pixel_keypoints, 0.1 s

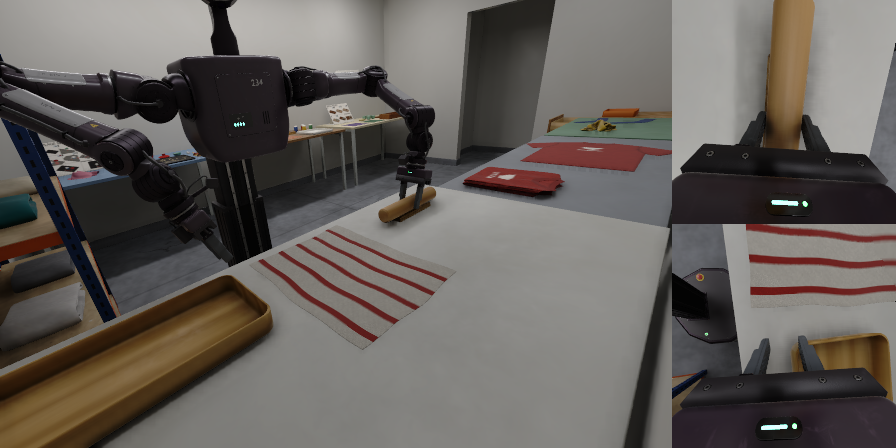R -266 72 713, 48 75 44, 62 6 -78, 40. L 253 -71 1049, -11 97 24, -68 -25 69, 49. Base. Camera 1273, -8 -91 -40

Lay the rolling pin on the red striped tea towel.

R351486500 L577416500565466496578470504 B500500500
